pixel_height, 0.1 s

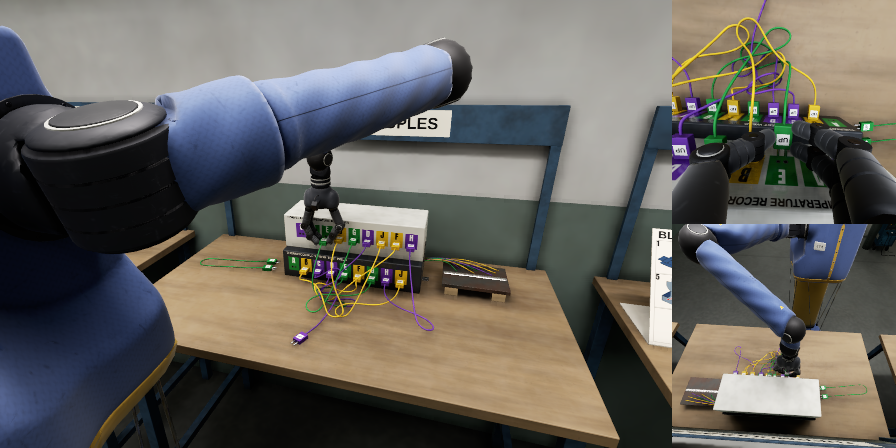R -49 497 1095, 1 100 6, -96 -1 28, 19, tips 0 -22 176, 15 19 178, -15 19 178. Base. Camera 667, -1 38 92, 100 2 0

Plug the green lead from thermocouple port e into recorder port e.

R322236170500500500485t500523490i500482493m500483493 B500500500
